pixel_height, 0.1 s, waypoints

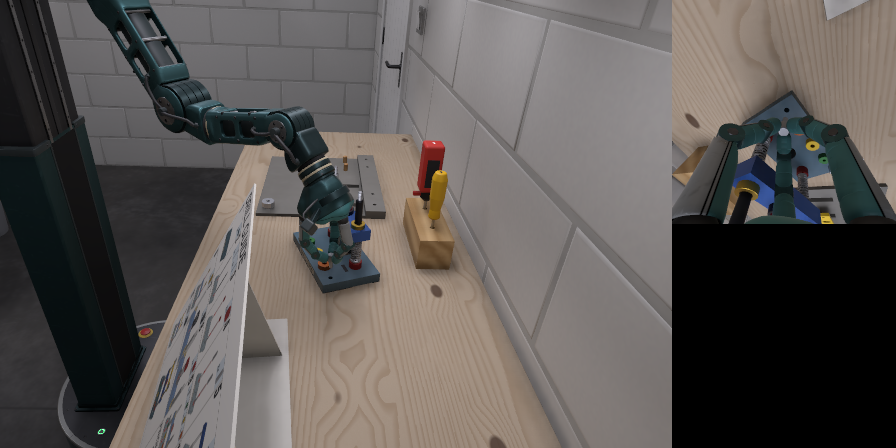R 7 471 694, 11 99 5, -70 4 71, 8, tips 0 -13 152, 11 6 152, -11 6 152. Base. Camera 547, 2 51 86, 100 -4 0

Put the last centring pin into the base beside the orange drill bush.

R331256068499500499492t500509495i488493493m513492492 B500500500
